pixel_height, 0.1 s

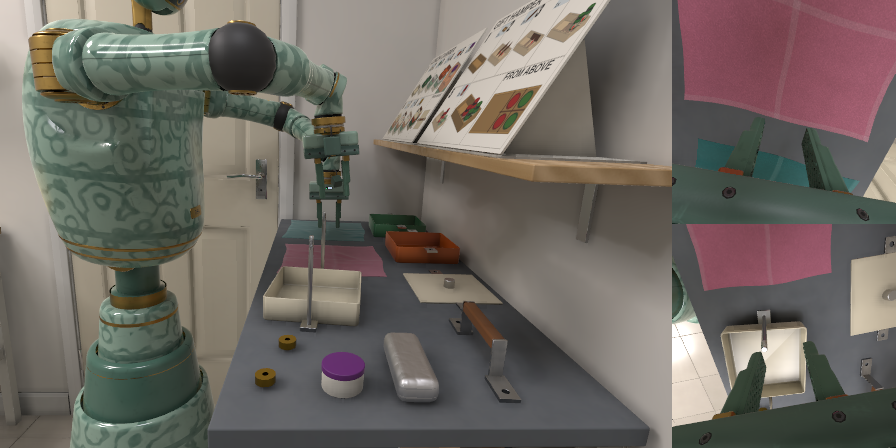R 2 125 865, 12 99 -1, 98 -12 12, 40. L -10 263 1170, 3 100 -1, -100 3 -4, 40. Base. Camera 335, 1 22 98, 100 -4 0

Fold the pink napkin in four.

R336201182495506507500 L332232043500502503500 B500500500
